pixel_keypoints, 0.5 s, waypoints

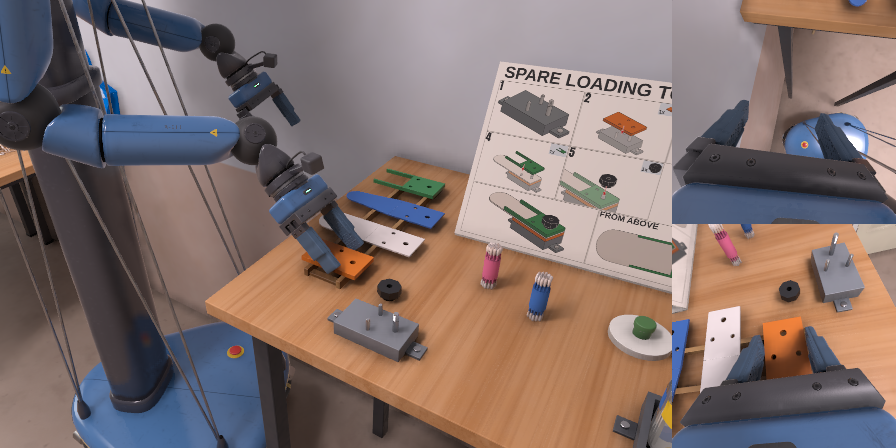R 9 45 841, 62 78 2, -55 45 -70, 58. L -124 -206 1184, 56 77 29, -51 60 -61, 94. Base. Camera 1367, -1 -85 -53

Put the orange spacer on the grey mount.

R457439482517515476495544489 L411291500 B500500500
